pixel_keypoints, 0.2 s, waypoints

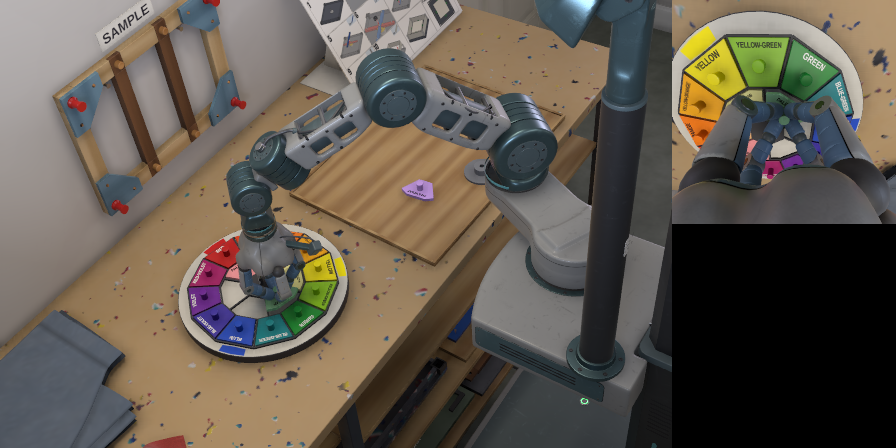R -110 120 1759, 13 69 72, -88 41 -23, 10, tips 0 -14 156, 14 0 156, 0 15 156, -14 0 156. Base. Camera 1388, -13 -68 -72

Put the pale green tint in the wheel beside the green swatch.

R429532501445592500436599502t500504498i494499497m500495497r506499497 B500500500
